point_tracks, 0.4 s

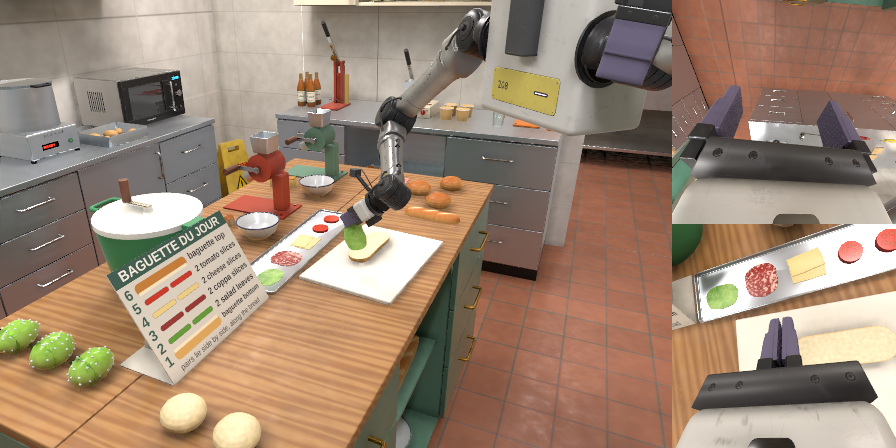R 32 -13 1443, -67 40 63, 52 -36 78, 2. L 285 -156 503, -14 88 44, 53 -31 79, 94. Base. Camera 732, -1 -91 -41
0: (377.3, 200.2, 1.367)
1: (344.5, 219.7, 1.434)
2: (348.5, 216.9, 1.451)
10: (680.7, -77.0, 0.449)
11: (630.8, 59.8, 0.548)
12: (621.4, 67.5, 0.458)
base: (0.000, 0.000, 0.000)

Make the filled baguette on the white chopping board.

0: (379.2, 206.3, 1.390)
1: (347.3, 225.4, 1.458)
2: (350.8, 222.8, 1.473)
